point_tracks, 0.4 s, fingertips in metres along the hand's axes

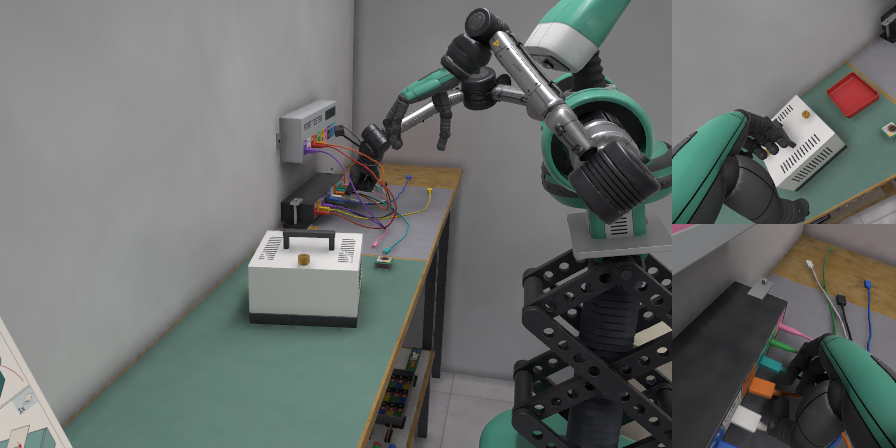R 35 -80 1929, -40 86 31, 23 -23 95, 6, tips 18 32 106, 18 62 108, 6 43 74, -10 40 66, -21 39 59. L 149 -146 1225, -1 95 30, 97 9 -24, 61, tips 15 -9 125, 21 -85 126, 4 -85 125, -12 -86 122, -27 -87 110. Base. Camera 538, 1 -95 -30
0: (365.3, 156.0, 1.892)
1: (346.4, 195.1, 1.917)
2: (348.3, 193.4, 1.941)
3 thumb: (0.018, 0.032, 0.106)
4 index: (0.018, 0.062, 0.108)
5 middle: (0.006, 0.043, 0.074)
6 ring: (-0.010, 0.040, 0.066)
7 little: (-0.021, 0.039, 0.059)
10: (422.0, 72.0, 1.188)
11: (441.6, 142.2, 1.215)
12: (396.3, 139.6, 1.235)
13 thumb: (0.015, -0.009, 0.125)
14 index: (0.021, -0.085, 0.126)
15 middle: (0.004, -0.085, 0.125)
16 ring: (-0.012, -0.086, 0.122)
17 little: (-0.027, -0.087, 0.110)
base: (0.000, 0.000, 0.000)

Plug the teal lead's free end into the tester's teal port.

0: (365.3, 157.3, 1.893)
1: (346.5, 196.2, 1.920)
2: (348.1, 194.8, 1.940)
3 thumb: (0.018, 0.036, 0.106)
4 index: (0.018, 0.058, 0.108)
5 middle: (0.006, 0.044, 0.074)
10: (422.2, 71.9, 1.189)
11: (441.8, 142.1, 1.215)
12: (396.5, 139.5, 1.235)
14 index: (0.021, -0.084, 0.126)
15 middle: (0.004, -0.084, 0.125)
17 little: (-0.027, -0.087, 0.109)
